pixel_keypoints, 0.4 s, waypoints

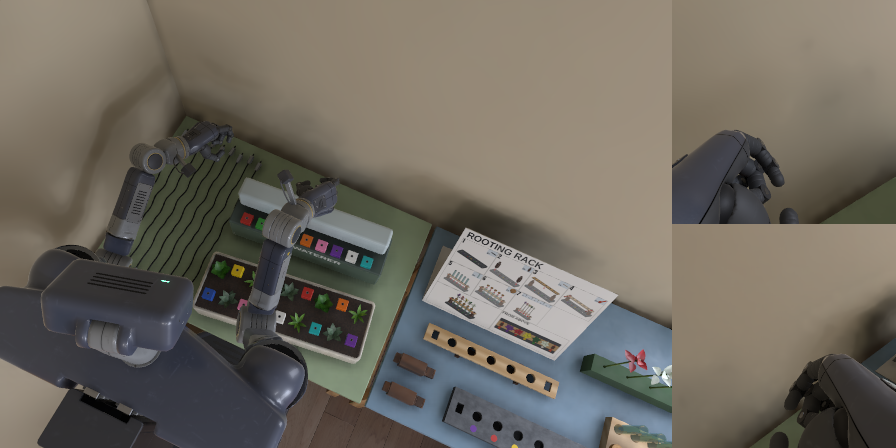R -55 -108 1286, -23 -39 89, 97 -20 16, 12, tips 18 28 107, 18 66 107, 6 43 74, -10 40 66, -22 39 59. L -303 -215 1417, 44 18 88, -51 86 8, 12, tips 18 -28 107, 18 -65 108, 6 -43 74, -10 -40 66, -21 -39 60. Base. Camera 1477, 8 -35 -93

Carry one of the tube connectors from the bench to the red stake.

R488459500472437500483434499t500501500i500500500m500500500r500500500l500500500 L378366525397390528404383527t500499499i500500500m500500500r500500500l500500500 B500500500
